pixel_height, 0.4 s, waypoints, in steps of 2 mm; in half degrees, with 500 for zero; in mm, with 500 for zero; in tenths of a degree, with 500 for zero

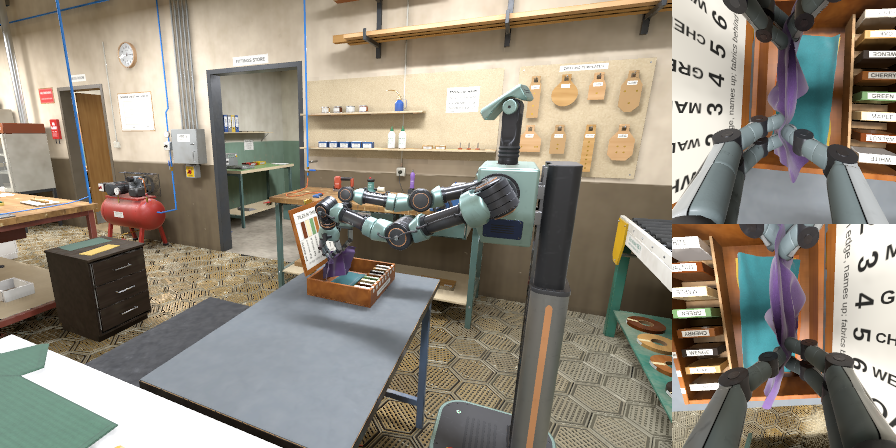R 28 495 1572, -8 99 -13, -90 -1 43, 0, tips 0 -4 147, 12 8 148, -12 7 147. L -22 496 1469, 6 93 36, 90 11 -43, 0, tips 0 6 143, 12 -7 145, -12 -6 145. Base. Camera 1458, 0 24 97, 100 0 0

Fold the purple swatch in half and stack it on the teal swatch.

R339246481508500513500t500514493i500489495m500489495 L326253481507500513500t500493497i500507497m500506497 B500500500
